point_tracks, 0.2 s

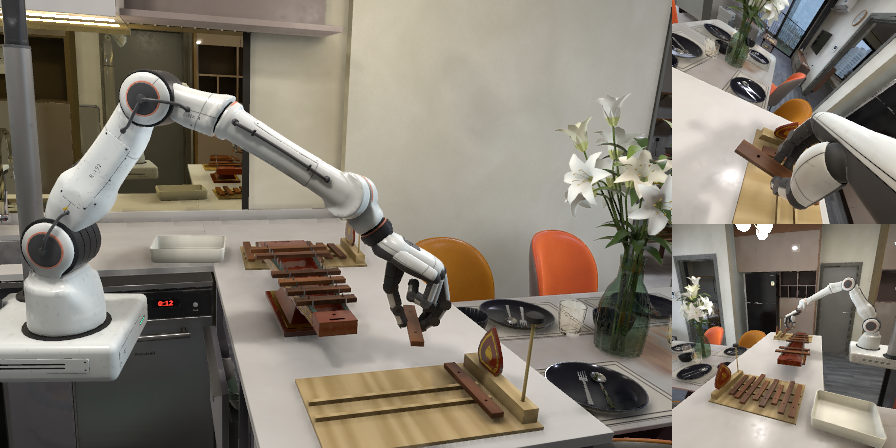R 158 194 1139, -1 97 24, 100 2 -2, 19, tips 21 45 176, 34 86 178, 9 86 178, -14 59 80, -31 59 73. Base. Camera 589, 5 -97 -24
0: (415.3, 261.9, 1.110)
1: (402.9, 317.8, 1.140)
2: (422.2, 318.2, 1.139)
3: (0.021, 0.045, 0.176)
4: (0.034, 0.086, 0.178)
5: (0.009, 0.086, 0.178)
6: (-0.014, 0.059, 0.080)
7: (-0.031, 0.059, 0.073)
base: (0.000, 0.000, 0.000)

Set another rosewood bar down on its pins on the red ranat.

0: (403.2, 252.4, 1.139)
1: (394.3, 307.1, 1.169)
2: (406.2, 307.9, 1.166)
3: (0.023, 0.069, 0.168)
4: (0.032, 0.074, 0.174)
5: (0.008, 0.073, 0.172)
6: (-0.014, 0.060, 0.079)
7: (-0.030, 0.059, 0.072)
